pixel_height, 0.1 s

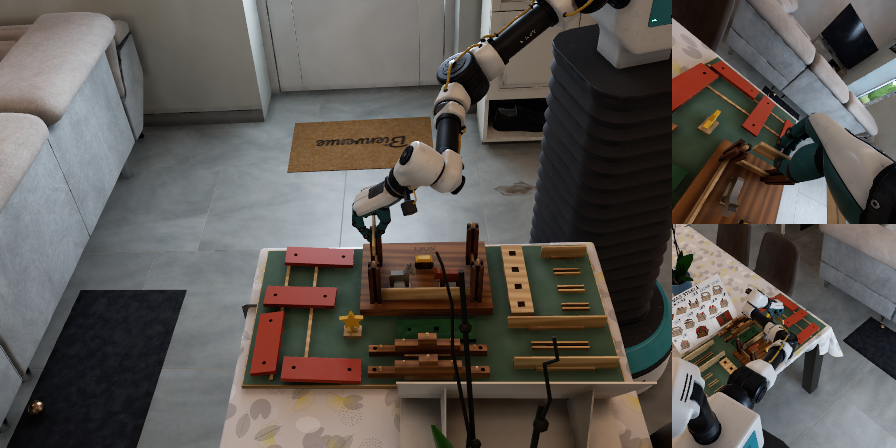R -11 1051 1154, 1 100 9, -99 0 12, 1, tips 15 37 124, 25 53 125, 7 55 125, -10 43 56, -22 41 51. Base. Camera 1254, -6 66 75, 100 9 0

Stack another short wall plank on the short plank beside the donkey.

R371237188500501501499t501513496i498494498m499495497r500500500l500500500 B500500500
